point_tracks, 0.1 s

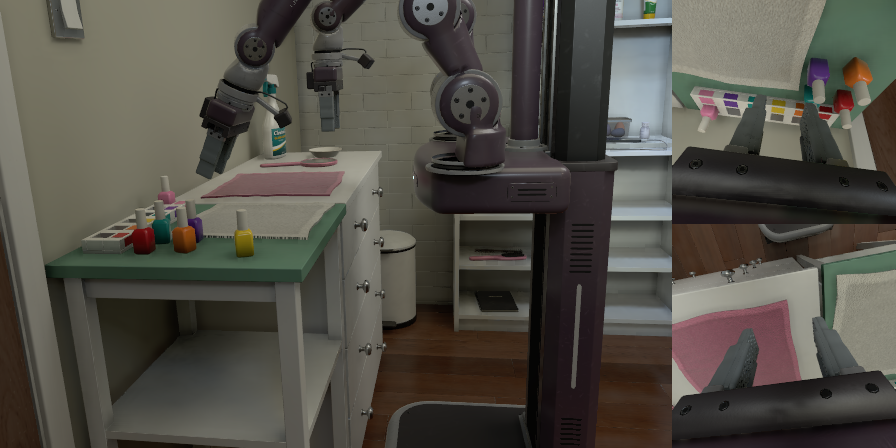R -12 -220 1345, 4 97 25, -16 25 -95, 60. L -219 -100 1073, -38 86 33, -22 26 -94, 38. Base. Camera 1086, -4 -97 -25
0: (327.1, 67.3, 1.315)
1: (332.6, 121.6, 1.383)
2: (326.6, 125.2, 1.307)
10: (232.7, 103.1, 1.034)
11: (203.4, 169.4, 1.046)
12: (217.2, 163.5, 1.101)
base: (0.000, 0.000, 0.000)

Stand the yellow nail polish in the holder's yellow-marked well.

0: (327.1, 67.2, 1.314)
1: (332.6, 121.6, 1.383)
2: (326.6, 125.2, 1.307)
10: (247.8, 104.2, 0.991)
11: (217.5, 173.6, 1.001)
12: (230.4, 167.6, 1.056)
